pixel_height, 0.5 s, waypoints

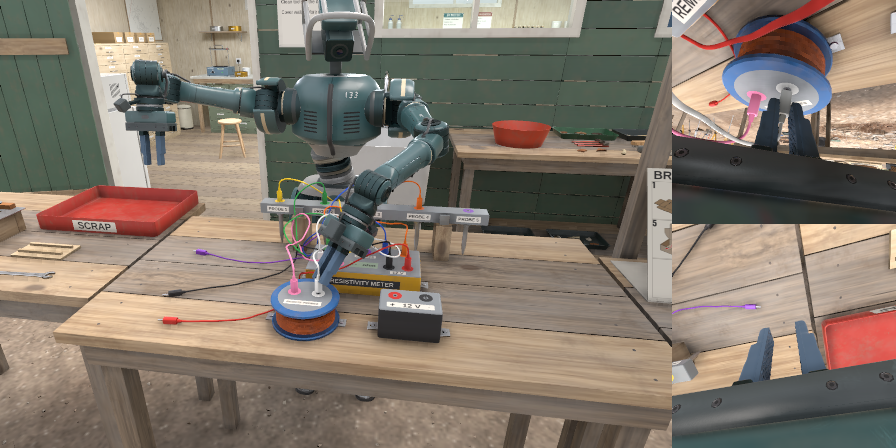R -462 284 1062, -2 99 -17, -99 1 15, 26. L -29 444 753, -50 78 -37, 60 0 -80, 12. Base. Camera 539, 0 40 92, 100 0 0

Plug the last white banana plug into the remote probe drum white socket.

R153159255 L322283079500500500489 B500500500
